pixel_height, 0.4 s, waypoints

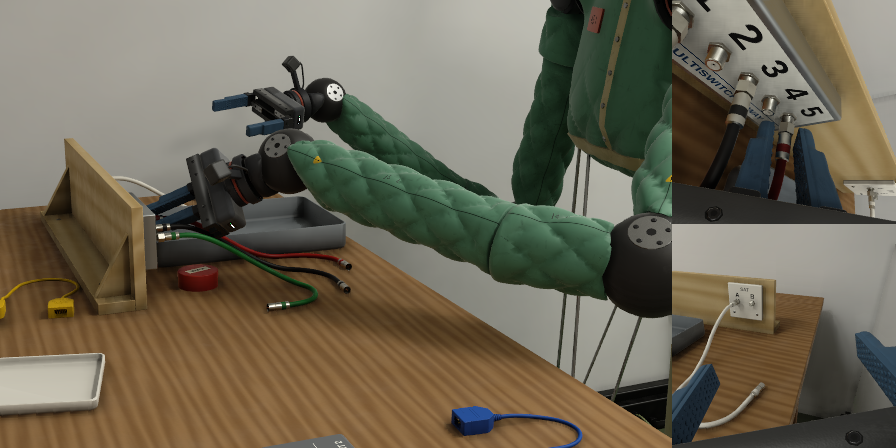R -187 317 1986, -80 7 -60, -59 -26 76, 110. L -251 371 1438, -91 41 9, -27 -73 63, 17. Camera 452, 0 25 97, 100 0 0

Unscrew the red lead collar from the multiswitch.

R234117135 L157218080430500471500
